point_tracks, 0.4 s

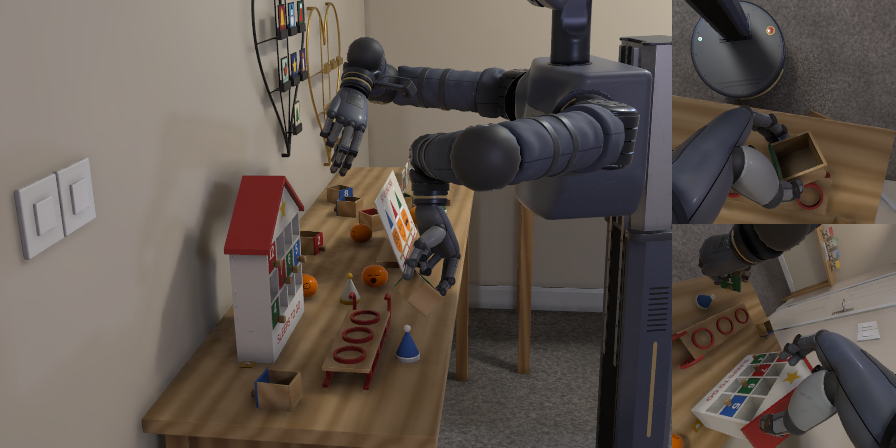R 4 -116 1612, -39 89 24, 7 29 -96, 73, tips 15 3 125, 24 90 126, 6 91 126, -10 41 66, -21 39 59. L 144 101 1453, -49 81 -31, -67 -58 -47, 45, tips 15 -16 124, 24 -76 125, 7 -76 125, -10 -43 56, -22 -42 51. Base. Camera 667, -4 -96 -29
0: (362.1, 101.9, 1.583)
1: (335.2, 155.8, 1.656)
2: (338.9, 166.6, 1.568)
3: (0.015, 0.003, 0.125)
4: (0.024, 0.090, 0.126)
5: (0.006, 0.091, 0.126)
6: (-0.010, 0.041, 0.066)
7: (-0.021, 0.039, 0.059)
10: (452.2, 224.8, 1.491)
11: (408.3, 271.8, 1.438)
12: (432.2, 293.0, 1.468)
13: (0.015, -0.016, 0.124)
14: (0.024, -0.076, 0.125)
15: (0.007, -0.076, 0.125)
16: (-0.010, -0.043, 0.056)
17: (-0.022, -0.042, 0.051)
base: (0.000, 0.000, 0.000)

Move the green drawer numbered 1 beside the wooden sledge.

0: (362.2, 101.9, 1.584)
1: (335.3, 155.8, 1.657)
2: (338.9, 166.6, 1.569)
7: (-0.021, 0.039, 0.058)
10: (460.1, 227.5, 1.506)
11: (412.5, 275.1, 1.475)
12: (434.6, 292.0, 1.486)
13: (0.016, -0.034, 0.121)
14: (0.023, -0.067, 0.124)
15: (0.006, -0.067, 0.122)
16: (-0.010, -0.043, 0.055)
17: (-0.021, -0.041, 0.052)
